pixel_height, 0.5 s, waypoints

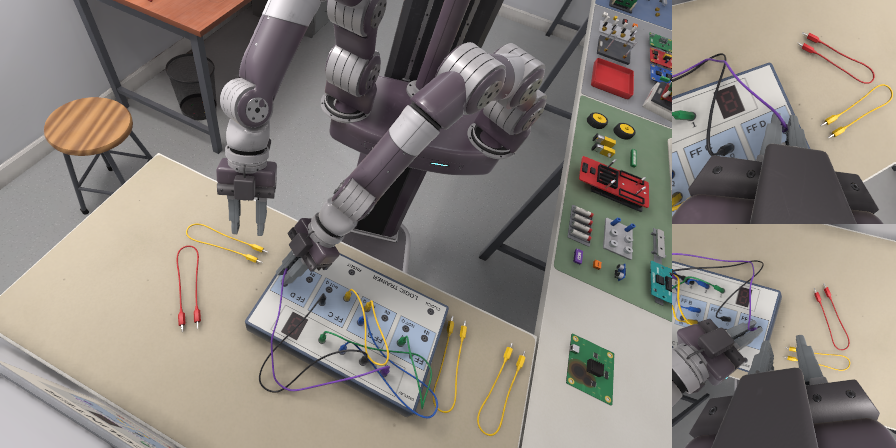R -87 601 382, 0 91 -42, -100 0 0, 34. L -12 713 342, -50 81 -30, -52 0 86, 12. Base. Camera 806, 10 83 55, 99 -12 0

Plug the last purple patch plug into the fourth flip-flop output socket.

R247225204500500500500 L283277079500500500488 B500500500
